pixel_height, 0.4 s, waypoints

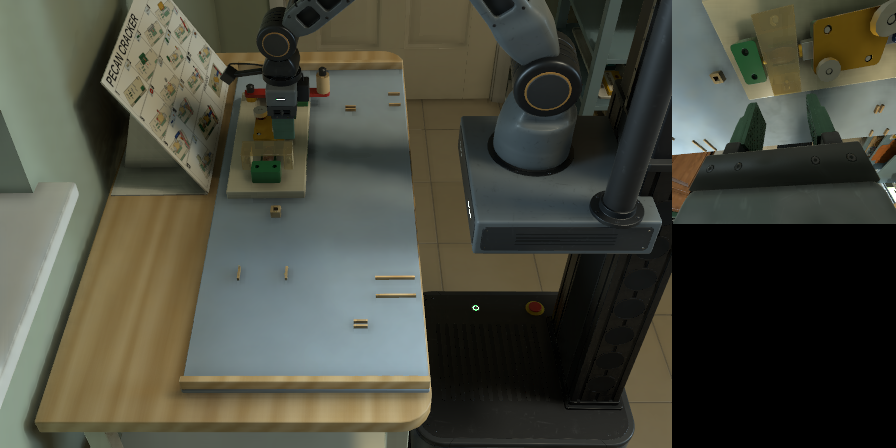R -115 893 1190, -1 100 -1, 1 1 100, 52. Base. Camera 1025, -2 70 72, 100 2 0

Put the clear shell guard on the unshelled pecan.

R304110162500500500500 B500500500
